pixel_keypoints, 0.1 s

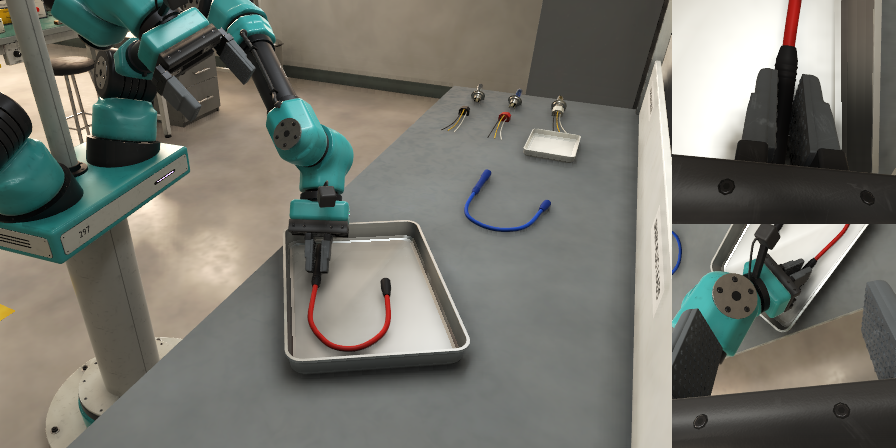R -162 -186 729, 67 74 10, -60 61 -52, 94. L -30 67 864, -5 99 -16, -100 -4 7, 12. Camera 528, 0 -86 -51

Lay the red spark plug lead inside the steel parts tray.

R321196500 L485453500465558501495560499
